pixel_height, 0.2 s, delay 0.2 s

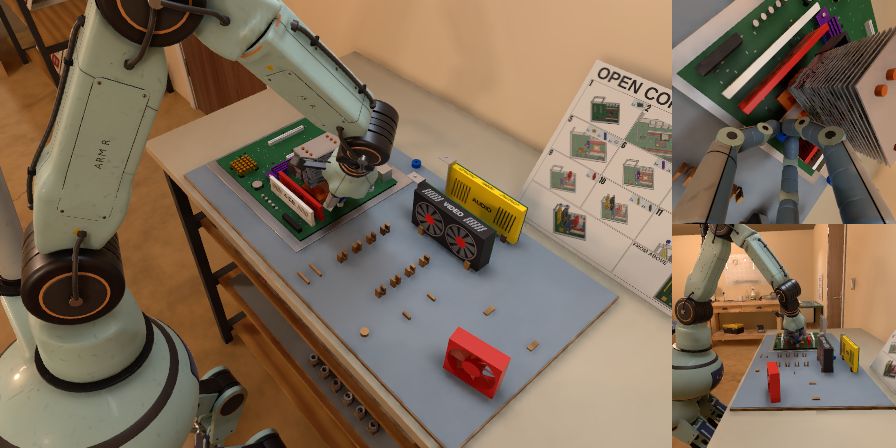R -17 669 738, -20 87 46, 55 -29 78, 10, tips 0 -14 147, 10 0 145, -5 13 144. Base. Camera 726, -3 71 70, 100 4 0

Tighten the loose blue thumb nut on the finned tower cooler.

R339192054495525513497t500521488i477492485m515481487 B500500500
